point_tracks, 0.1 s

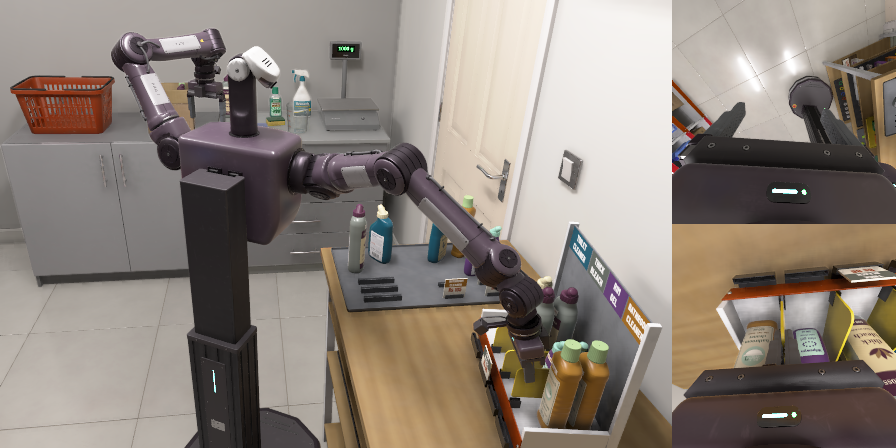R 416 327 1183, 22 87 43, 3 -45 89, 3. L -446 -373 1900, -3 89 45, 93 19 -31, 110. Base. Camera 959, 3 -89 -45
0: (523.4, 330.3, 1.131)
1: (529.1, 377.7, 1.173)
2: (526.1, 370.4, 1.194)
10: (204.1, 80.8, 1.845)
11: (222.9, 118.2, 1.879)
12: (190.8, 113.2, 1.920)
base: (0.000, 0.000, 0.000)

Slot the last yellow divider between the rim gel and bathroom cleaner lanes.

0: (523.4, 332.7, 1.132)
1: (528.7, 379.2, 1.176)
2: (526.0, 372.7, 1.194)
10: (204.0, 80.8, 1.845)
11: (222.8, 118.2, 1.879)
12: (190.7, 113.2, 1.920)
